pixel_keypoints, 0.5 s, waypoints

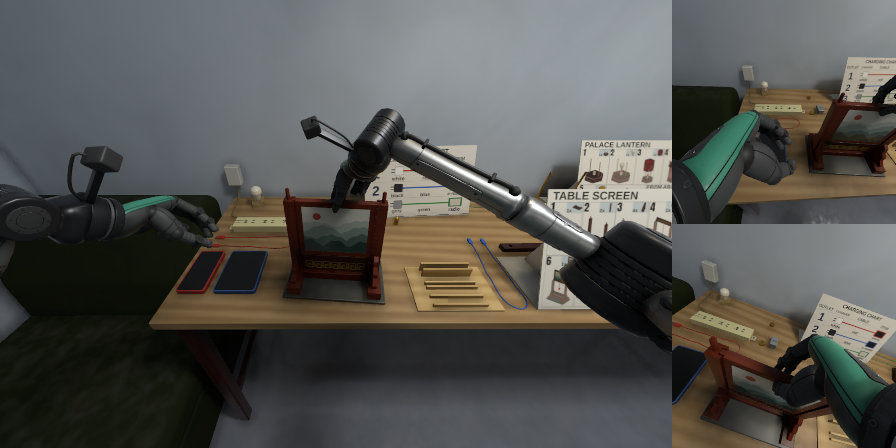R 3 -47 543, -30 74 60, 12 -60 79, 11, tips 15 31 124, 24 57 126, 6 58 125, -10 43 56, -22 42 51. L -244 22 452, 61 53 59, 25 57 -78, 22, tips 15 -29 124, 24 -66 126, 6 -65 125, -10 -40 66, -22 -39 59. Base. Head 0 30. Camera 1334, 0 -81 -59

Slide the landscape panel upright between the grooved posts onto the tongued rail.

R523381471502463470504450482t500496500i500505500m500504500r500500500l500500500 L302455473367533451375502490t500510500i500490500m500490500r500500500l500500500 B500500500
